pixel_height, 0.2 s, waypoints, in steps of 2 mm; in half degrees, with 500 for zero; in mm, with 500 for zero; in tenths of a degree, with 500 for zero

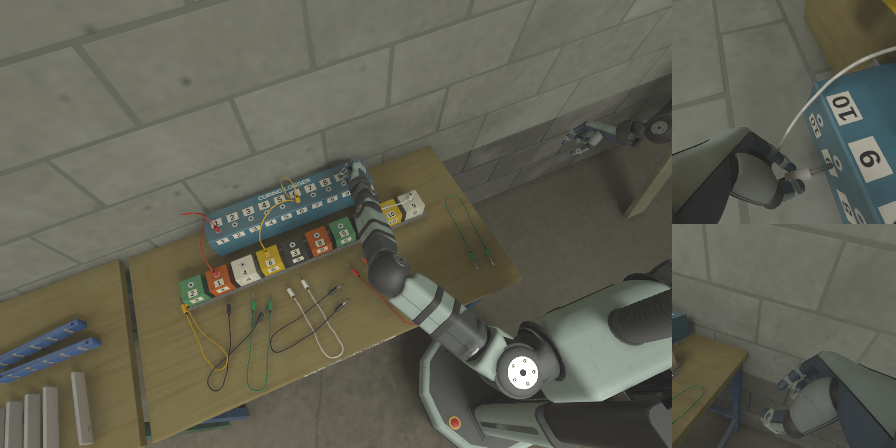R 622 840 666, -56 82 -14, -24 1 97, 15, tips 13 20 104, 12 59 106, 6 36 62, -8 34 55. L -31 942 673, -66 59 46, -46 17 -87, 4, tips 12 -26 105, 14 -47 106, 5 -37 54, -8 -35 48. Base. Camera 1915, -6 89 46, 100 6 0

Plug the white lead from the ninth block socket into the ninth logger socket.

R569146537500500500499t500499500i500500500m500500500r500500500 L344173485501500500496t502490498i501509497m500500500r500500500 B500500500
